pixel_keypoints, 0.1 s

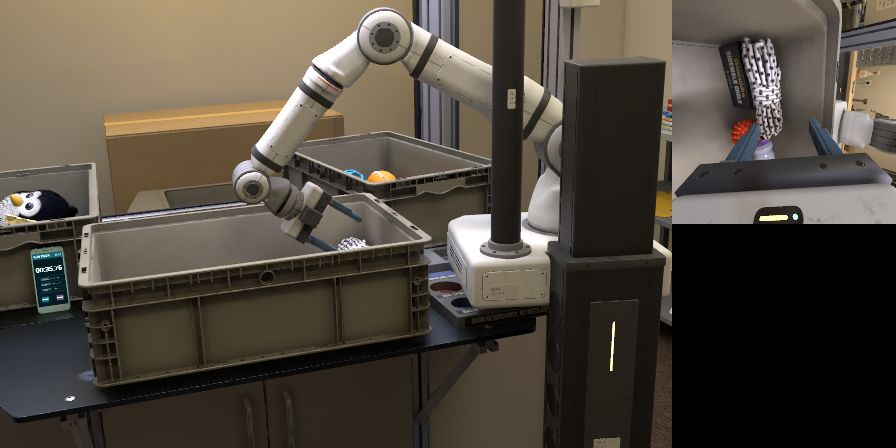R 19 20 1613, 82 45 36, 51 -85 -8, 70. Base. Camera 626, -5 -96 -28

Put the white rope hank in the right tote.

R460478501498546501520490501 B500500500
